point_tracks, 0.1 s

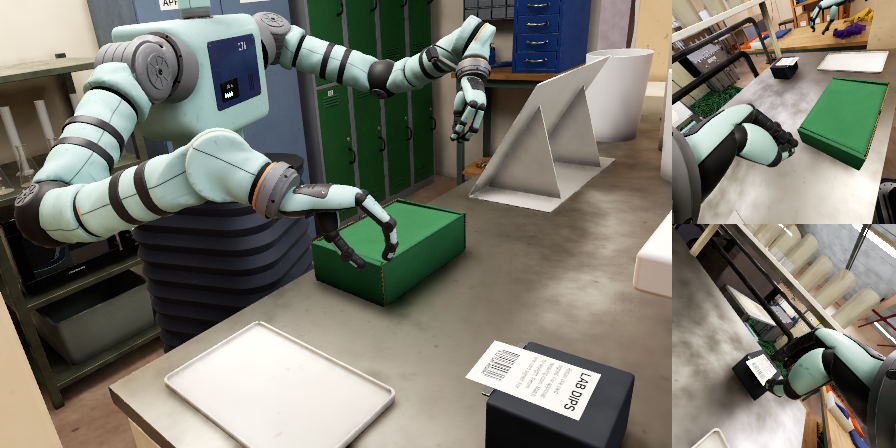R 41 35 595, 53 83 19, 79 -39 -48, 27, tips 13 20 104, 18 59 105, 3 59 105. L 232 -170 1006, -32 89 33, -29 -42 86, 0, tips 11 -37 102, 20 -42 105, 3 -42 105. Base. Camera 456, -9 -91 -39
0: (315.0, 163.8, 0.573)
1: (354.9, 260.9, 0.606)
2: (388.5, 246.0, 0.584)
3: (0.013, 0.020, 0.104)
4: (0.018, 0.059, 0.105)
5: (0.003, 0.059, 0.105)
10: (481.6, 73.4, 0.967)
11: (453.2, 133.3, 1.015)
12: (458.3, 136.2, 0.997)
13: (0.011, -0.037, 0.102)
14: (0.020, -0.042, 0.105)
15: (0.003, -0.042, 0.105)
base: (0.000, 0.000, 0.000)

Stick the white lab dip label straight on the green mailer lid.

0: (329.6, 167.9, 0.569)
1: (369.0, 265.2, 0.603)
2: (403.0, 250.5, 0.581)
10: (481.2, 73.2, 0.967)
11: (452.9, 133.1, 1.015)
12: (457.9, 136.0, 0.998)
13: (0.012, -0.038, 0.102)
14: (0.019, -0.041, 0.105)
